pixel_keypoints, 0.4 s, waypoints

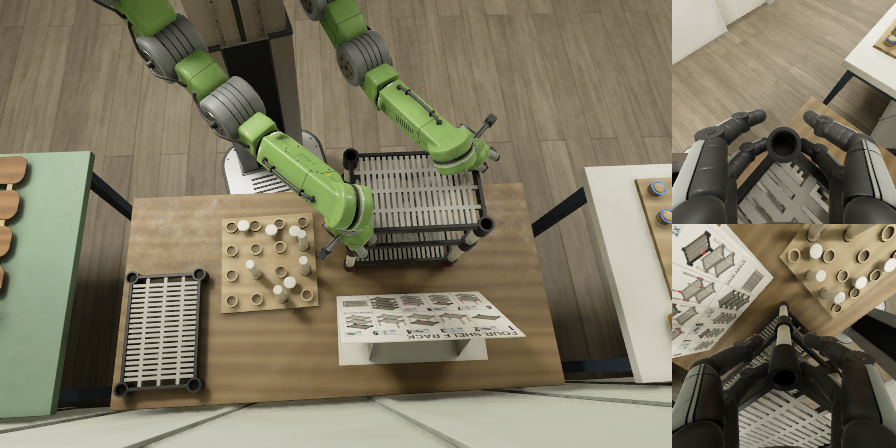R 35 31 987, 6 24 97, -76 -61 20, 43, tips 18 -30 146, 18 29 147, -18 23 145, -18 -23 145. L 344 -186 1055, 47 -18 86, 69 69 -23, 41, tips 18 29 147, 18 -28 147, -18 -23 146, -18 23 146. Base. Camera 1266, 2 -33 -94

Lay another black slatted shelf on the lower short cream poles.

R513498496530538493499499500t500486500i500516500m500499497r500500497 L628387498653403495625367502t500515500i500484500m500501497r500499496 B500500500
